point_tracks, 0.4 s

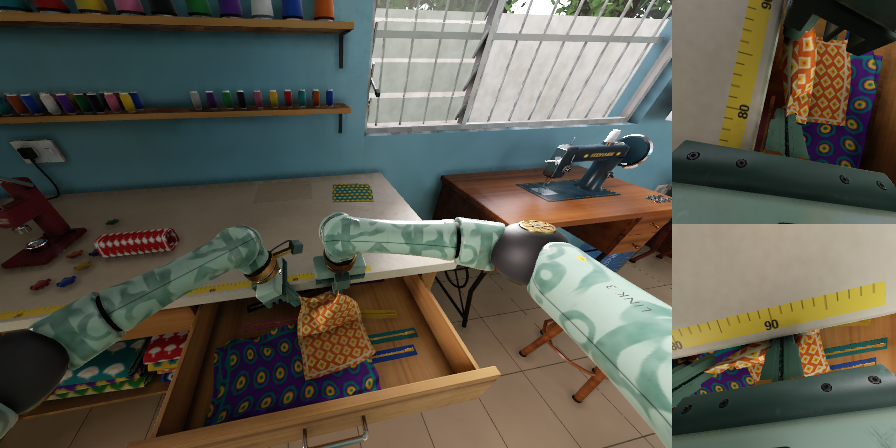R 5 166 576, -3 70 71, 98 -10 14, 2. L -100 187 555, 42 69 59, 18 57 -80, 2. Base. Head -10 35. Camera 587, 0 -82 -57
0: (338.5, 260.3, 0.490)
1: (332.5, 288.1, 0.574)
2: (341.0, 286.8, 0.577)
10: (265.7, 271.0, 0.485)
11: (294.9, 302.3, 0.546)
12: (294.5, 294.9, 0.564)
base: (0.000, 0.000, 0.000)
head: (-0.174, 0.612)

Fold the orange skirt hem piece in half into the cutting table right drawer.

0: (338.7, 256.8, 0.485)
1: (332.6, 285.3, 0.569)
2: (341.3, 284.0, 0.573)
10: (264.9, 267.6, 0.480)
11: (294.3, 299.2, 0.543)
12: (294.1, 292.5, 0.559)
head: (-0.176, 0.612)
